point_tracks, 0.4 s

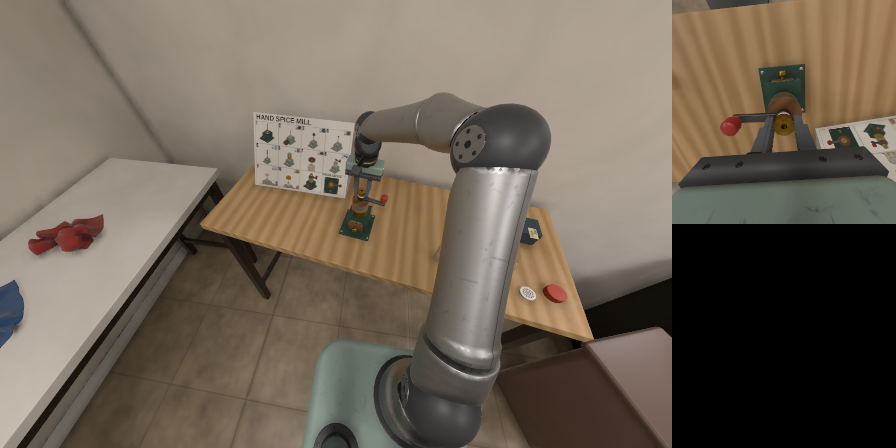R 87 -111 758, 0 63 77, -95 -24 19, 27. Base. Head 9 51. Camera 695, 0 -63 -78
0: (364.6, 160.1, 0.665)
1: (367.7, 191.8, 0.753)
2: (354.1, 188.8, 0.762)
base: (0.000, 0.000, 0.000)
head: (0.152, 0.896)

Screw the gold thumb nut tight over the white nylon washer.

0: (364.9, 160.3, 0.664)
1: (362.0, 192.2, 0.752)
2: (359.7, 188.4, 0.763)
